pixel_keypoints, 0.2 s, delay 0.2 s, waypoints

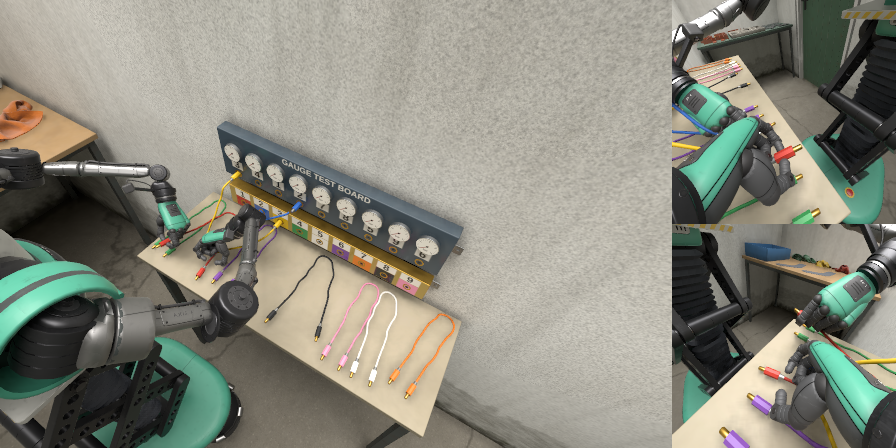R -393 124 1059, -24 88 40, -95 -29 9, 15, tips 17 26 107, 17 68 108, 6 44 74, -10 40 66, -21 39 60. L -531 66 1055, -37 82 44, -77 -54 34, 3, tips 18 -35 105, 18 -60 106, 6 -46 62, -11 -43 55, -22 -42 50. Base. Camera 967, 8 -63 -77

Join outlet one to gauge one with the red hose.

R377505500378558500370554500t500500500i500500500m500500500r499500501l501500500 L336481502328527501331531504t502488495i502511494m500500499r500500500l500500500 B499501502
